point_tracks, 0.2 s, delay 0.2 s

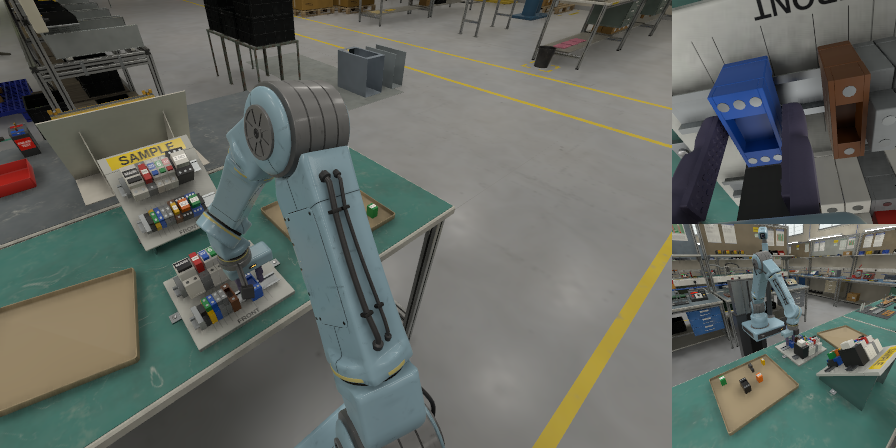R -215 144 755, 0 75 66, -77 42 -48, 37. Base. Camera 653, 0 -75 -66
0: (231.6, 248.7, 0.676)
1: (253.4, 278.8, 0.769)
2: (231.0, 291.4, 0.741)
base: (0.000, 0.000, 0.000)

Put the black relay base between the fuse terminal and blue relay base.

0: (239.8, 228.5, 0.670)
1: (265.6, 256.9, 0.773)
2: (233.0, 277.9, 0.726)
